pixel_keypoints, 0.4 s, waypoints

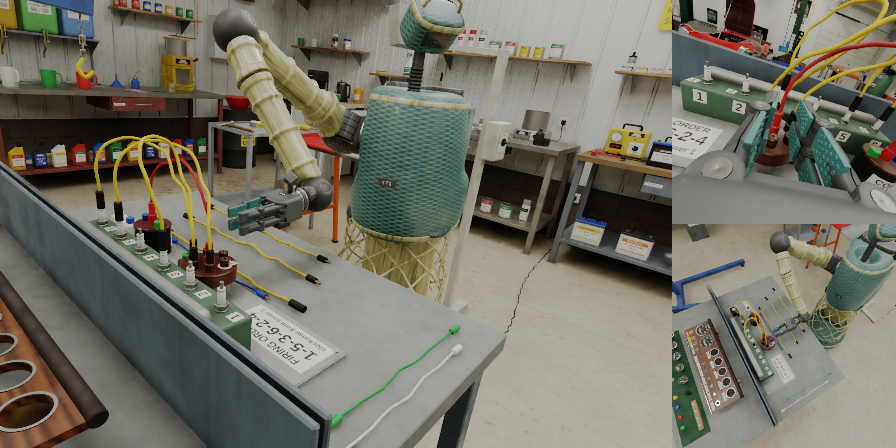R -199 -9 898, -65 28 -71, -76 -30 58, 24. Base. Camera 467, 11 -93 -34

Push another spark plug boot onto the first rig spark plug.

R465441494430483515416471521 B500500500
